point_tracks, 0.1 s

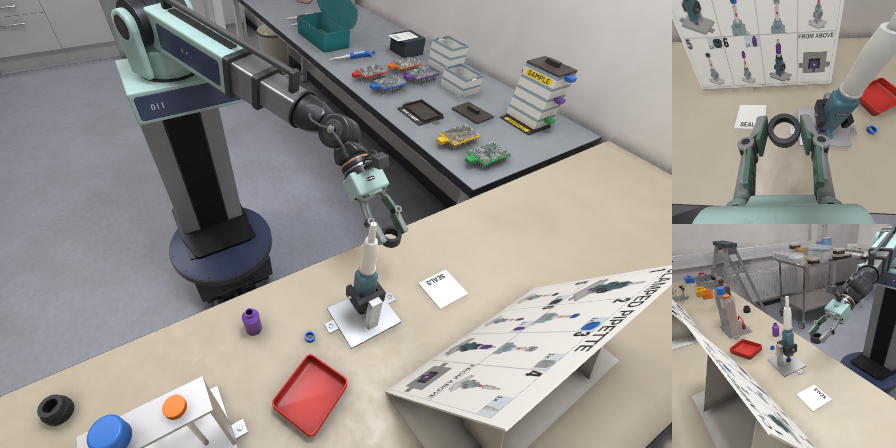R 108 16 727, 44 89 -11, -85 37 -38, 41. Base. Camera 681, 3 -69 -72
0: (362.2, 177.7, 0.741)
1: (401.2, 225.1, 0.739)
2: (377.0, 236.7, 0.716)
base: (0.000, 0.000, 0.000)

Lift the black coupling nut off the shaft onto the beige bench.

0: (363.6, 194.1, 0.798)
1: (398.7, 238.2, 0.797)
2: (380.5, 248.0, 0.777)
